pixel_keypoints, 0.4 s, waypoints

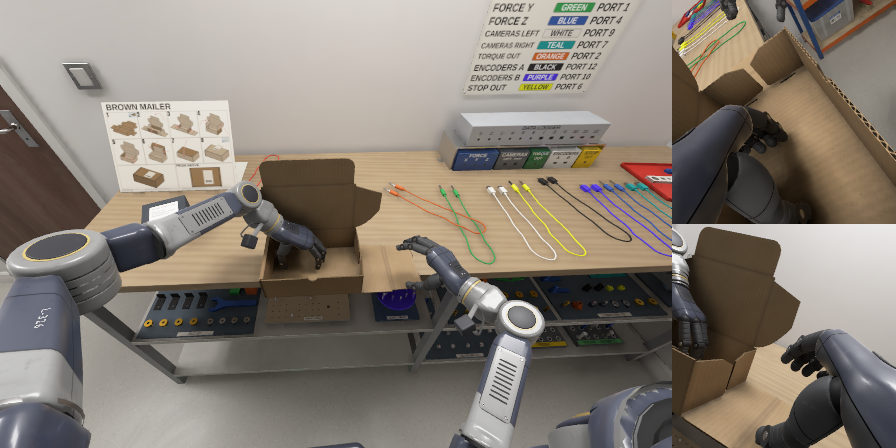R 169 100 632, -58 15 80, -20 -98 5, 74, tips 15 2 124, 21 92 126, 4 91 125, -12 91 121, -28 89 109. L -92 110 712, 2 78 62, -100 5 -4, 73, tips 14 -2 124, 21 -89 125, 4 -91 124, -13 -90 122, -28 -92 108. Base. Head -5 44. Camera 1471, 0 -72 -69

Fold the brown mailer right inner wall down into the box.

R628619522579619528575576492t500508500i500492500m500491501r500491500l500495501 L460515512449566509480563509t501497501i500500500m500501501r500500500l500500500 B500500500
